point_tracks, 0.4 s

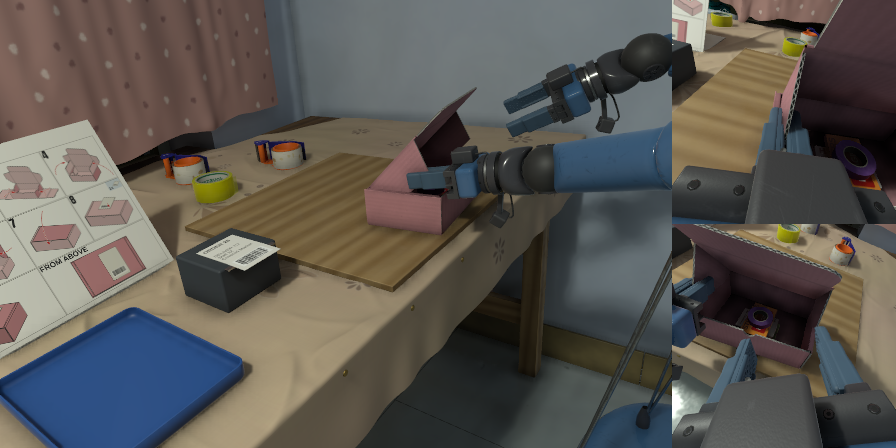R 327 -198 966, -80 32 51, 15 -72 68, 62. L 143 -80 931, -81 2 58, 53 -40 75, 6. Base. Camera 434, -11 -91 -41
0: (580.4, 85.8, 0.905)
1: (514.8, 128.8, 0.938)
2: (511.1, 102.9, 0.995)
10: (481.5, 173.2, 0.861)
11: (418.5, 175.6, 0.941)
12: (412.4, 180.6, 0.922)
base: (0.000, 0.000, 0.000)

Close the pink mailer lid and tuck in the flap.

0: (573.6, 32.0, 0.882)
1: (519.7, 92.6, 0.914)
2: (503.3, 64.5, 0.964)
10: (481.1, 173.3, 0.862)
11: (417.5, 176.3, 0.939)
12: (412.8, 180.1, 0.924)
